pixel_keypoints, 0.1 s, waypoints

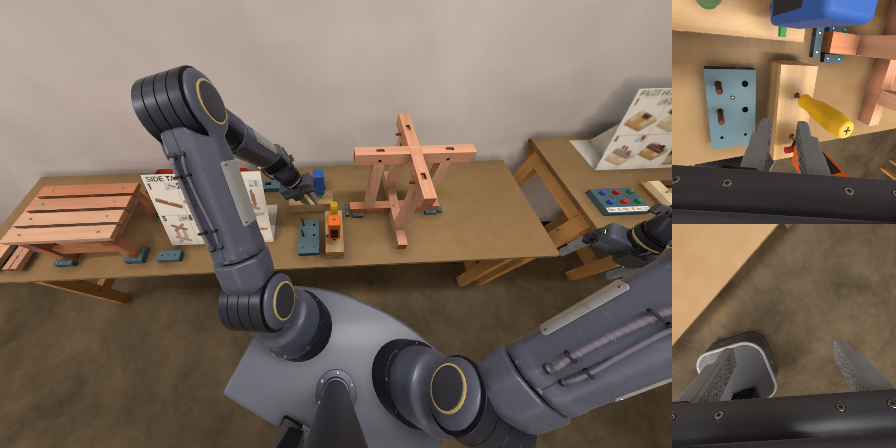R 648 99 576, 0 51 86, 81 50 -30, 98. L -89 -79 812, 39 46 80, 92 -23 -31, 24. Base. Camera 857, 0 -51 -86

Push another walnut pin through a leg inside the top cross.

R804525501 L458447547473476555461478543 B500500500
